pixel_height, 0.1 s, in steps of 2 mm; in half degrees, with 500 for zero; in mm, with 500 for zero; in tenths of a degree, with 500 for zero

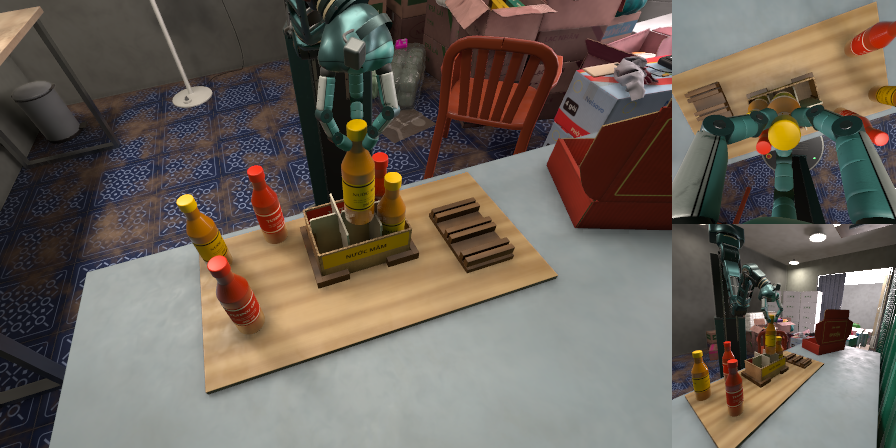R 6 297 422, -2 96 -28, -85 13 50, 19, tips 0 -17 152, 15 9 152, -17 10 152. Base. Camera 1398, -6 75 66, 100 8 0

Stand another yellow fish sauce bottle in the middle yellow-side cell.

R357143545499500499486t500523487i472484480m528483480 B500500500
